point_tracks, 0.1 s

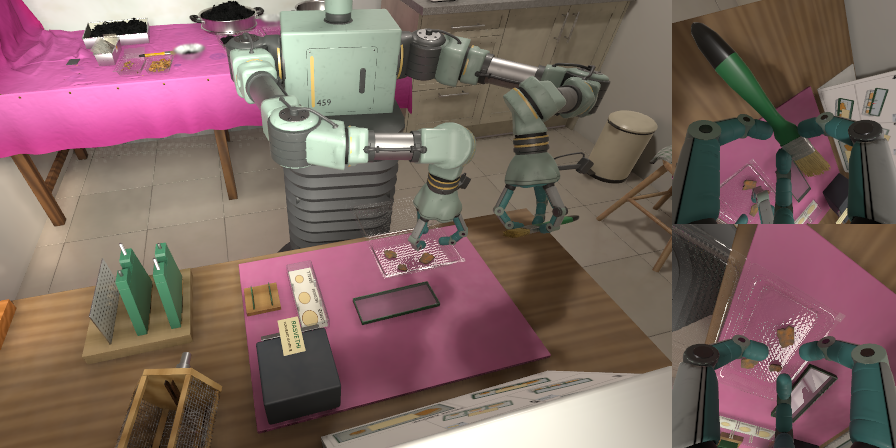R 202 37 884, -1 74 67, 24 65 -72, 38, tips 0 -27 133, 23 13 133, -23 13 133. L 380 13 780, 13 97 19, 32 14 -94, 31, tips 0 25 132, 19 -11 131, -20 -12 132. Base. Camera 688, 1 -74 -67
0: (438.1, 196.7, 0.803)
1: (422.8, 231.1, 0.905)
2: (433.5, 249.2, 0.863)
3: (0.000, -0.027, 0.133)
4: (0.023, 0.013, 0.133)
5: (-0.023, 0.013, 0.133)
10: (530.6, 167.1, 0.757)
11: (543.3, 231.8, 0.756)
12: (522.6, 227.5, 0.804)
13: (0.000, 0.025, 0.132)
14: (0.019, -0.011, 0.131)
15: (-0.020, -0.012, 0.132)
base: (0.000, 0.000, 0.000)

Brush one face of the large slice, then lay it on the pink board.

0: (436.6, 204.9, 0.818)
1: (420.4, 237.0, 0.921)
2: (433.6, 256.8, 0.876)
3: (0.000, -0.030, 0.133)
4: (0.026, 0.015, 0.133)
5: (-0.026, 0.015, 0.133)
10: (530.6, 167.1, 0.757)
11: (540.0, 231.1, 0.764)
12: (525.5, 228.1, 0.797)
13: (0.000, 0.018, 0.129)
14: (0.020, -0.008, 0.131)
15: (-0.019, -0.007, 0.130)
